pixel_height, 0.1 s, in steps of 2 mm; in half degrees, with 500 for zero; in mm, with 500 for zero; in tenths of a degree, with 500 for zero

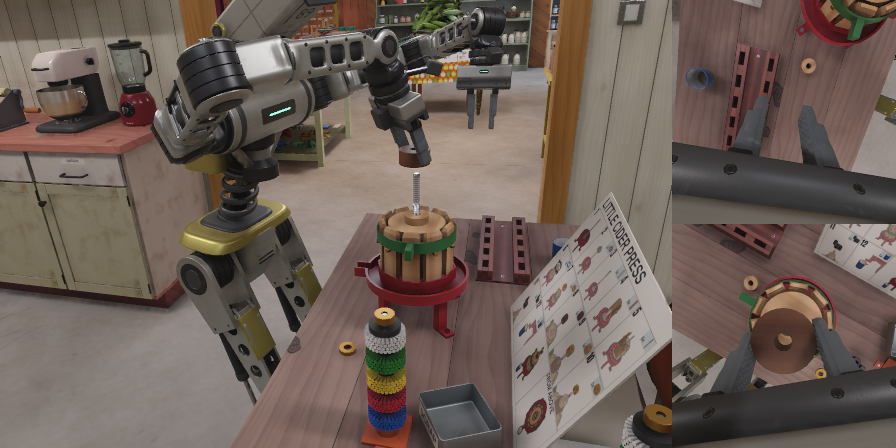R 129 287 940, 33 93 16, 43 0 -91, 55. L 299 286 1128, -7 97 -24, -96 0 28, 31. Base. Camera 1394, -2 41 91, 100 6 0

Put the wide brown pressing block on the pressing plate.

R414156549500500500495 L480123554 B500500500
